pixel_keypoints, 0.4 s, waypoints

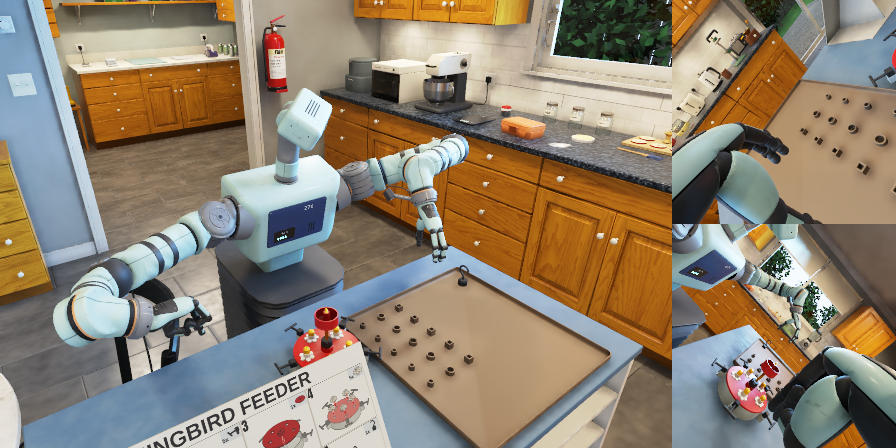R -248 197 841, 35 69 63, 74 -62 27, 0, tips 18 37 68, 14 40 105, 5 37 63. L 229 65 1140, 2 90 44, -39 -40 83, 70, tips 13 2 104, 20 -81 105, 6 -81 105. Base. Camera 752, -1 -89 -45

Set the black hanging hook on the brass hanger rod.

R327599501360664500369653500t501500500i499500500m500500500 L630472585610524574642542591t500500500i500500500m500500500 B500500500
